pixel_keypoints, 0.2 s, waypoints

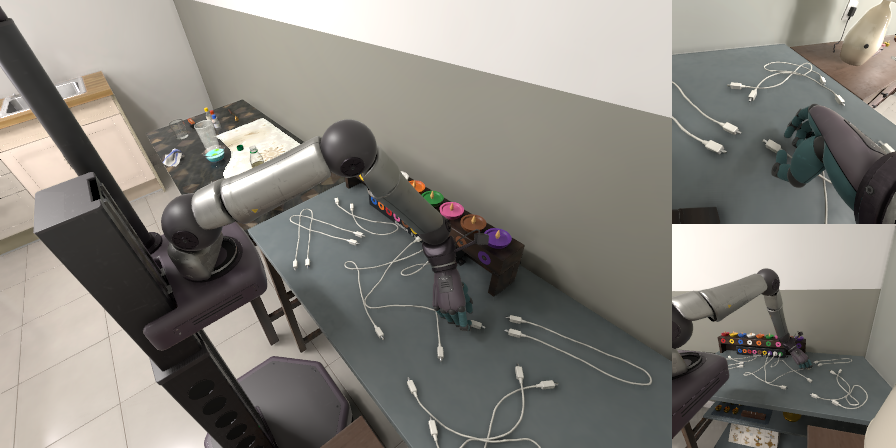R 325 231 865, 54 72 43, -31 65 -69, 11, tips 17 28 107, 17 66 108, 7 43 74, -10 40 66, -21 39 60. Base. Camera 801, -13 -75 -65

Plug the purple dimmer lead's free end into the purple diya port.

R613596500633635499633648505t500500500i500500500m500500500r500500500l500500499 B500500500
